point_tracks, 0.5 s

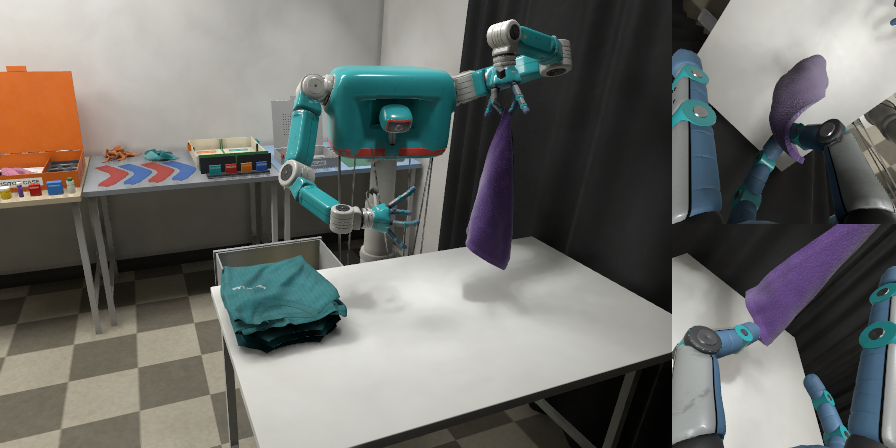R 226 -19 1473, 98 -2 20, 19 38 -90, 56, tips 0 -35 123, 90 0 114, 0 35 123, -96 0 108. L 482 -313 1402, 9 98 18, -94 15 -32, 0, tips 0 7 120, 83 0 119, 0 -7 121, -85 0 117. Base. Camera 1615, 3 -92 -39
0: (371.9, 217.4, 1.449)
1: (406.7, 212.0, 1.507)
2: (415.1, 221.4, 1.439)
3: (0.000, -0.035, 0.123)
4: (0.090, 0.000, 0.114)
5: (0.000, 0.035, 0.123)
6: (-0.096, 0.000, 0.108)
10: (503.8, 68.8, 1.380)
11: (502.2, 113.0, 1.399)
12: (508.0, 112.4, 1.405)
13: (0.000, 0.007, 0.120)
14: (0.083, 0.000, 0.119)
15: (0.000, -0.007, 0.121)
16: (-0.085, 0.000, 0.117)
base: (0.000, 0.000, 0.000)

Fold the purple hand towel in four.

0: (371.9, 217.4, 1.449)
1: (406.6, 211.9, 1.508)
2: (415.1, 221.4, 1.439)
3: (0.000, -0.034, 0.123)
4: (0.093, 0.000, 0.111)
5: (0.000, 0.034, 0.123)
6: (-0.096, 0.000, 0.109)
10: (506.5, 69.7, 1.375)
11: (504.5, 114.1, 1.396)
12: (509.4, 113.5, 1.406)
13: (0.000, -0.010, 0.108)
14: (0.085, 0.000, 0.117)
15: (0.000, 0.020, 0.098)
16: (-0.086, 0.000, 0.117)
